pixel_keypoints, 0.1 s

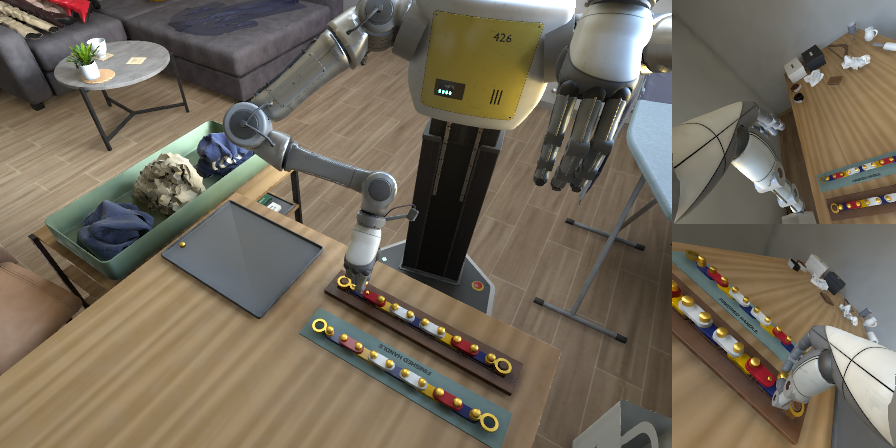R 67 140 987, 0 71 71, -40 65 -65, 2, tips 18 39 122, 18 66 123, 7 49 67, -12 46 60. L 255 -93 488, 1 71 71, 37 -66 65, 104, tips 9 10 133, 25 -112 135, 6 -113 135, -11 -113 131. Base. Camera 863, -1 -71 -71

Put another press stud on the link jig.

R533539500531586498528593502t500506498i501495498m500499501r500500500 L758227500715343500713427500 B500500500
